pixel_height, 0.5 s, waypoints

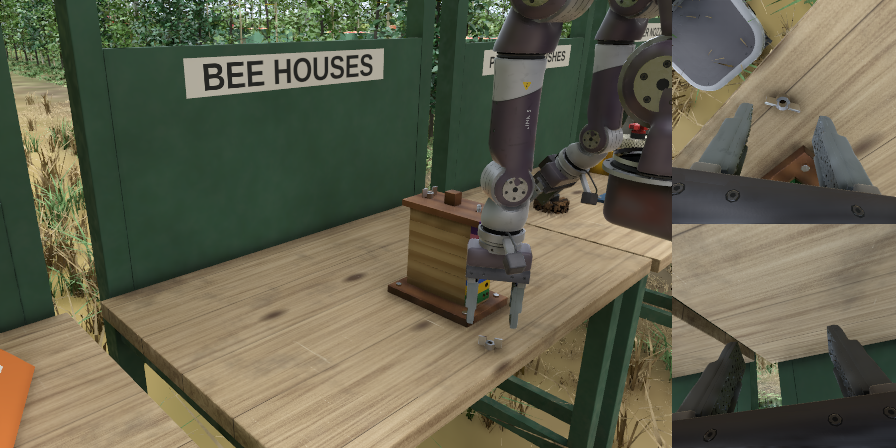R 453 401 1258, -37 77 52, -82 0 -58, 76. L 254 456 818, 0 100 0, -97 0 23, 56. Base. Camera 514, 0 34 94, 100 0 0

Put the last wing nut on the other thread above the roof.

R530200113 L489337016500511500500 B500500500
